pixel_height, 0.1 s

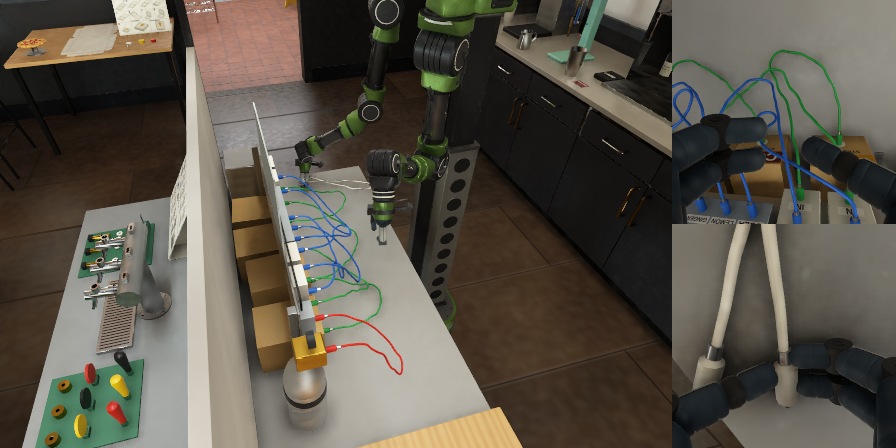R -174 1230 1692, -8 100 0, 0 0 -100, 7, tips 0 -12 126, 12 11 129, -12 14 130. L 109 878 942, -4 98 18, 6 18 -98, 23, tips 0 20 130, 12 -19 130, -12 -19 131. Base. Camera 1229, -1 66 75, 100 2 0

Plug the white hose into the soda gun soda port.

R304181003500500500493t500515490i500487493m500486492 L377234351500500500499t500500500i500500500m500500500 B500500500
